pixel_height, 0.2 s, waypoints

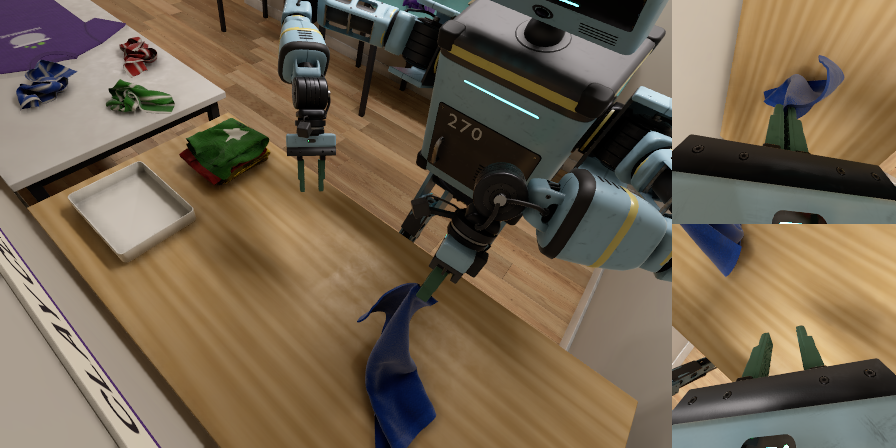R 2 616 604, 8 81 -58, -99 2 -12, 33. L 206 533 292, -29 91 -29, 49 40 77, 3. Base. Camera 844, 8 78 62, 100 -10 0

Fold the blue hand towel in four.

R313183238502520474503 L432282337499508501501 B500500500
